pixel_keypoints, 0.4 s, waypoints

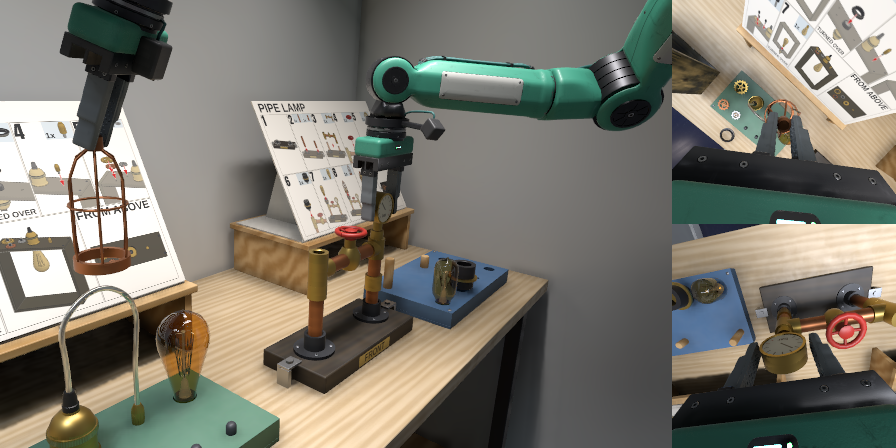R 73 -24 861, -6 96 27, -59 19 -79, 62. L -248 -91 528, -39 88 27, 6 -27 96, 17. Base. Camera 427, 5 -96 -27

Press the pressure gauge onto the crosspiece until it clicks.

R550334488557439489531449488 L291193500263364485253366515 B500500500
